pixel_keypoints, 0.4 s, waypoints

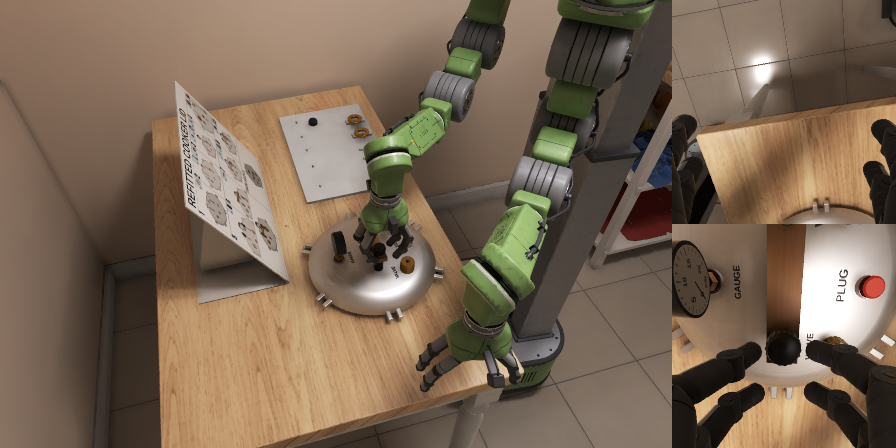R 100 56 1105, 3 69 72, 95 -25 20, 33, tips 18 -24 147, 18 24 146, -18 24 147, -18 -24 146. L 219 246 855, 3 69 72, -100 7 -3, 126, tips 18 74 147, 18 -74 147, -18 -74 147, -18 74 147. Base. Camera 1730, -3 -70 -72

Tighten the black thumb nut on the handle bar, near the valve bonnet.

R552472507547543497553521515t500500500i500501500m500500500r500500500 L641659501586721501672713499 B500500500
